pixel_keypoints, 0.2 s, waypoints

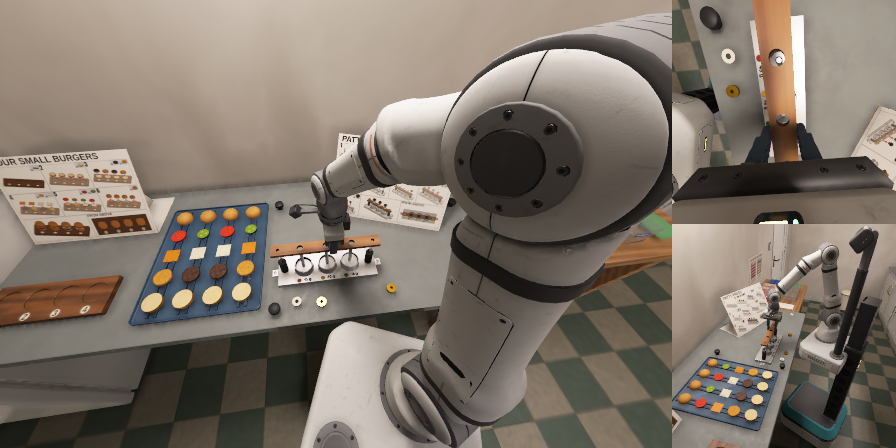R -10 57 646, 0 62 78, -13 -78 61, 35. Base. Head 15 52. Camera 684, 0 -62 -78

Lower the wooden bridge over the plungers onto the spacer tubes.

R495493521497541523494522513 B500500500
